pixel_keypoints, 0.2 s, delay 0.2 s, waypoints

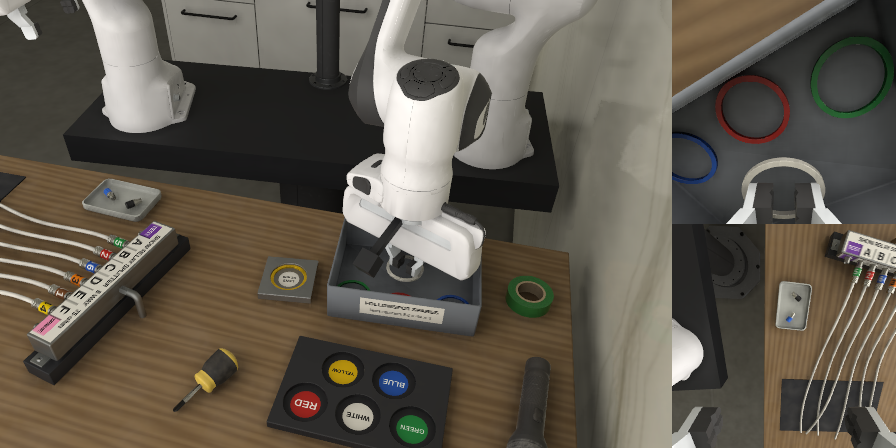R -396 -290 845, 15 78 61, -21 63 -75, 80. L 97 54 851, -1 77 64, -78 -41 48, 13. Camera 1423, 1 -76 -65

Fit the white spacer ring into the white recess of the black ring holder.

R176098500 L573447402548562397573580391
